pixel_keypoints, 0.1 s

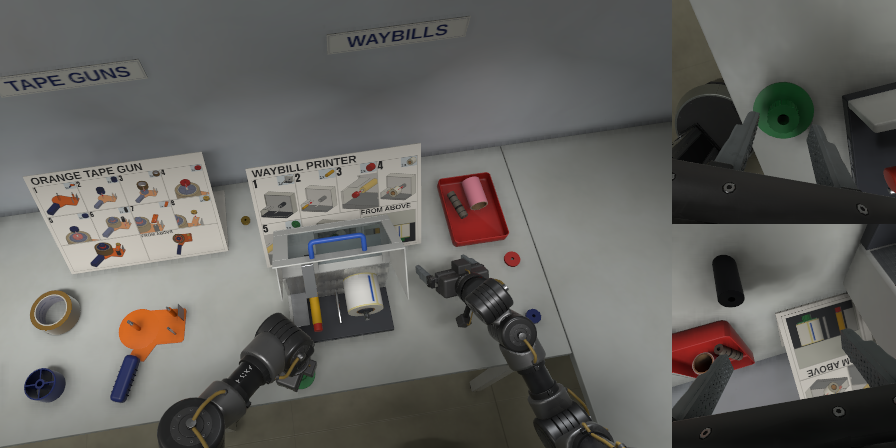R 258 100 1248, -27 -28 92, -96 19 -22, 110. L -87 346 1215, 2 43 90, 34 -85 40, 50. Camera 1293, -2 -43 -90

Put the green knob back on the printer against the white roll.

R629589500 L458703507468696506457739506
